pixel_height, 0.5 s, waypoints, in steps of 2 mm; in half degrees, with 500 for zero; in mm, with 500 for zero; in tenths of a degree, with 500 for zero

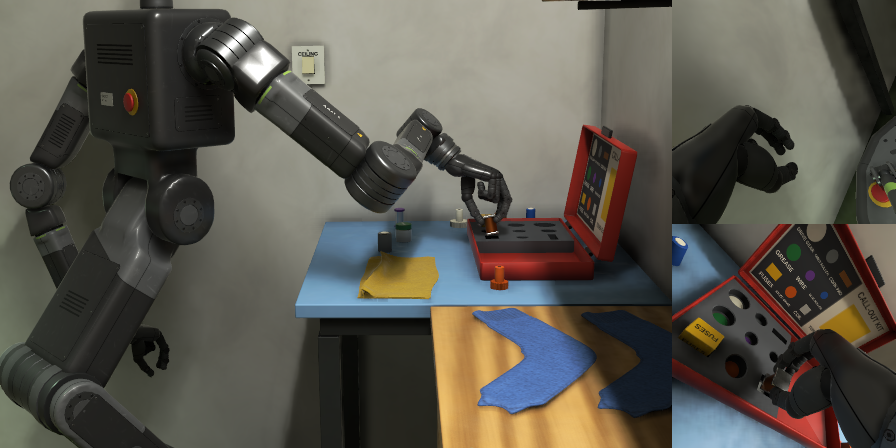R 296 407 1843, 16 97 -20, 98 -18 -8, 16, tips 15 30 124, 24 61 125, 6 60 125, -10 43 56, -22 42 51. L -434 786 2050, 18 96 21, -63 28 -72, 16, tips 15 -31 124, 23 -62 125, 7 -63 125, -10 -40 66, -21 -39 59. Base. Camera 1274, -1 22 98, 100 2 0

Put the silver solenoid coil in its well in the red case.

R487219431501500501485t501510498i499494498m500496499r500500500l500500500 L154366244500500500501t500500501i500500499m500499500r500500500l500500500
